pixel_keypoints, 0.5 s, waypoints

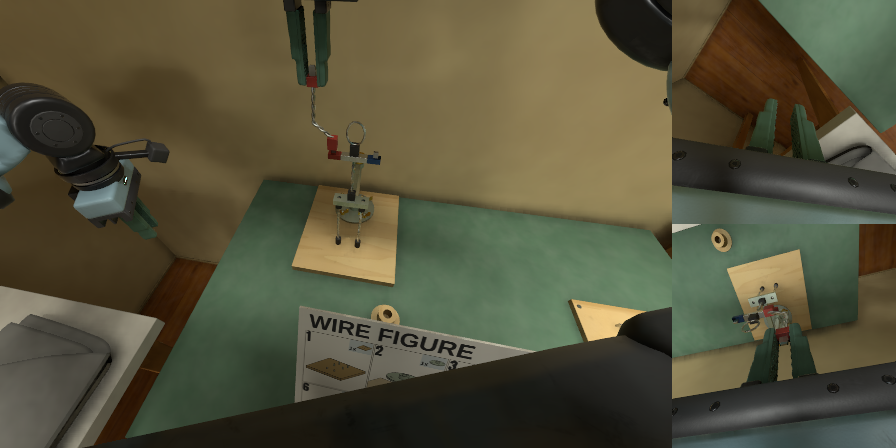R -29 -189 314, 0 62 78, -98 -14 12, 14. L -348 6 463, 0 63 78, 34 73 -59, 17. Base. Head -10 52. Camera 529, 0 -62 -79

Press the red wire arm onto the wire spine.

R467099507484273508469272502 L266429499312515499314493499 B500500500
